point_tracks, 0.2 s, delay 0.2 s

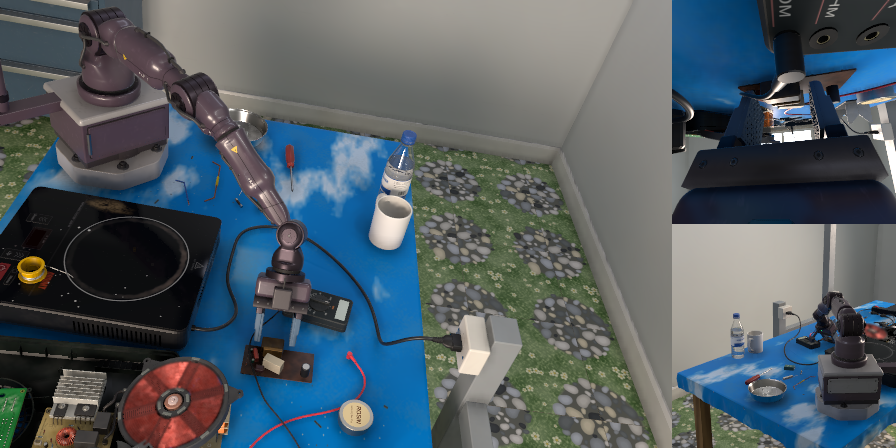R -107 197 1118, -17 98 10, 98 16 9, 51. Camera 1644, 17 -74 -65
0: (285.5, 267.8, 1.106)
1: (255.0, 330.7, 1.115)
2: (294.4, 336.4, 1.121)

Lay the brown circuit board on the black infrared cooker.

0: (284.1, 274.4, 1.101)
1: (253.5, 337.5, 1.110)
2: (293.1, 343.3, 1.116)
